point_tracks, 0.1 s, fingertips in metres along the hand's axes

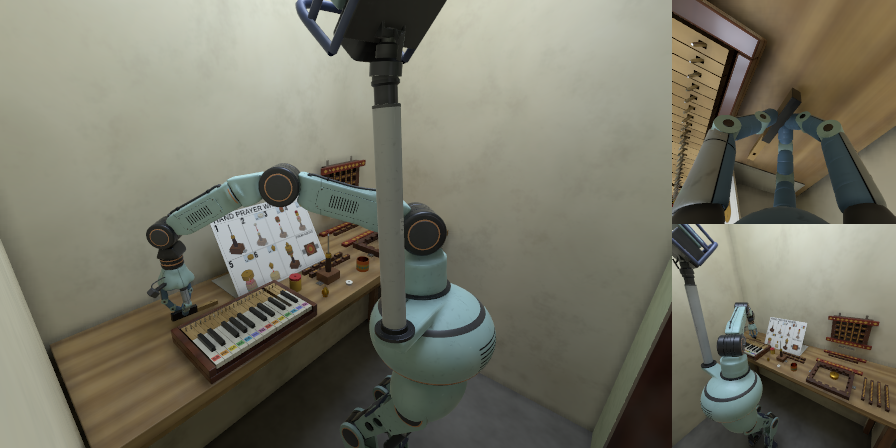R -461 255 965, 0 93 37, -75 -25 62, 4, tips 0 -16 146, 5 5 145, -5 5 144. Base. Camera 649, 1 -93 -37
0: (174.1, 273.1, 0.920)
1: (183.5, 309.5, 0.957)
2: (179.8, 306.2, 0.972)
3 thumb: (0.000, -0.016, 0.146)
4 index: (0.005, 0.005, 0.145)
5 middle: (-0.005, 0.005, 0.144)
base: (0.000, 0.000, 0.000)

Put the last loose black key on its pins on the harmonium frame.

0: (176.4, 266.9, 0.911)
1: (187.8, 304.5, 0.946)
2: (181.1, 299.1, 0.970)
3 thumb: (0.000, 0.008, 0.131)
4 index: (-0.020, -0.012, 0.122)
5 middle: (0.020, -0.012, 0.122)
